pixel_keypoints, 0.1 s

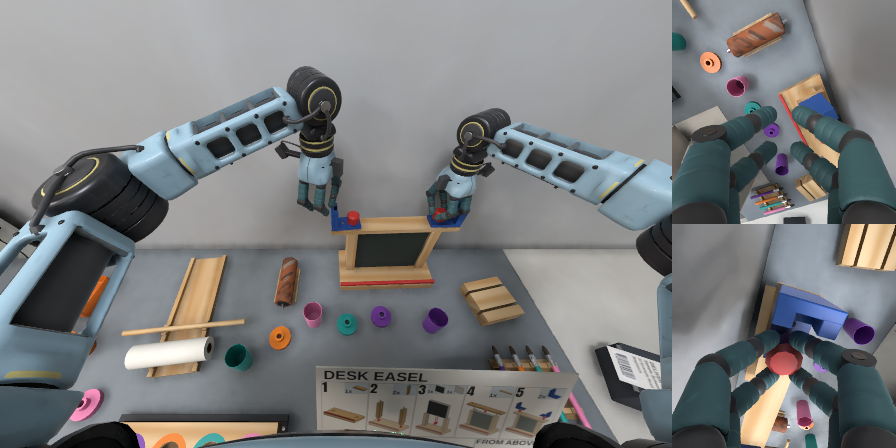R 278 -32 591, 0 66 75, 32 71 -63, 7, tips 19 -11 130, 19 12 130, -19 12 129, -19 -12 130. L -33 -44 501, 0 67 74, 43 -68 60, 12, tips 19 14 131, 19 -14 131, -19 -14 131, -19 14 131. Base. Head 0 48. Camera 690, 0 -67 -74

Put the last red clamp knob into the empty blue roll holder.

R622426507602478501604485508t499508497i501485493m501485493r501516493 L481398501489462505480477497t500500500i500500500m500499500r500501500 B500500500 E501500
